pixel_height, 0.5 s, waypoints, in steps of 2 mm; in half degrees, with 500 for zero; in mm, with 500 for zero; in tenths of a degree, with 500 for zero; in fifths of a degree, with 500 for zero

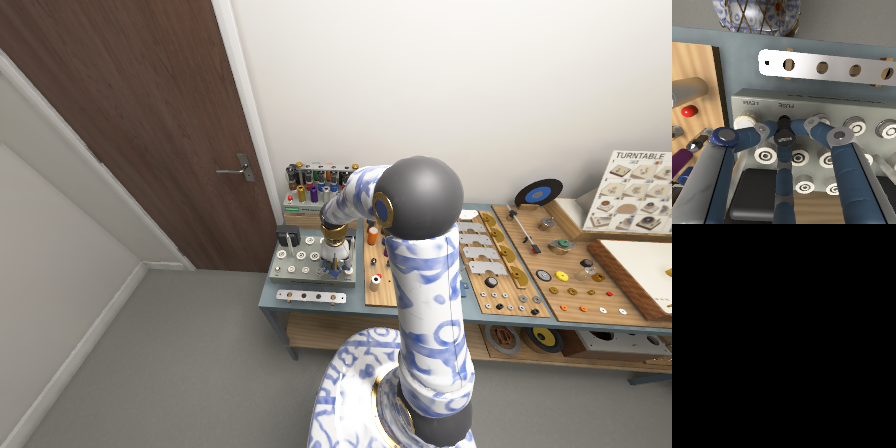R -4 657 397, 0 100 0, -88 0 48, 18, tips 0 -16 146, 16 8 146, -14 9 146. Base. Head 3 48. Camera 1613, 0 74 67, 100 0 0

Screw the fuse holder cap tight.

R334266479500621500485t500520489i474488483m523486483 B500500500
